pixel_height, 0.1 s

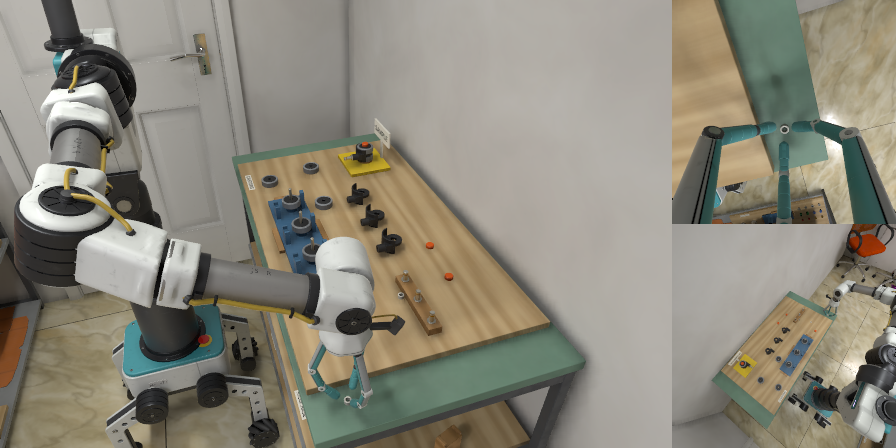R -1 755 530, 0 100 0, -47 0 -88, 26, tips 0 -19 199, 16 10 199, -17 10 200. Base. Camera 782, -2 59 81, 100 3 0

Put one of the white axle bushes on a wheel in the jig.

R347394022500500500500t500500500i500500500m500500499
